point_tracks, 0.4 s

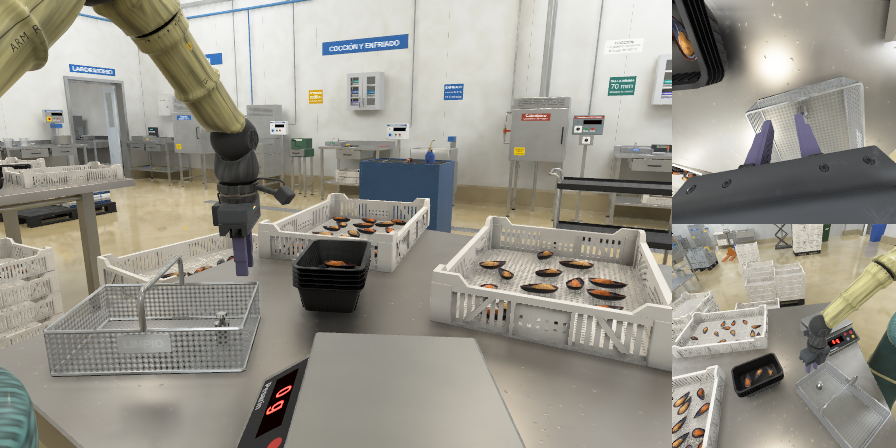R -163 73 791, 1 95 31, -3 31 -95, 30. Camera 386, 0 -97 -22
0: (238.4, 198.6, 0.754)
1: (246.8, 258.3, 0.815)
2: (240.5, 269.3, 0.767)

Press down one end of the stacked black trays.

0: (291.6, 186.6, 0.792)
1: (297.8, 241.0, 0.862)
2: (293.2, 252.7, 0.817)
